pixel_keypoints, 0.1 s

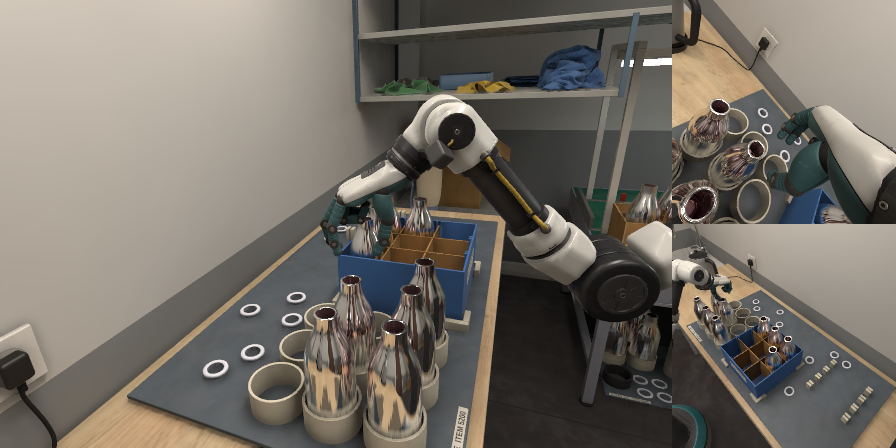R 34 35 630, -6 93 36, -100 -8 3, 46, tips 15 16 124, 24 77 126, 6 77 125, -10 40 66, -21 39 59. Base. Camera 1409, -5 -93 -36

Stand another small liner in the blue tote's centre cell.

R520442469535559471493554471t500500500i500500500m500501500r500500500l500499500 B500500500
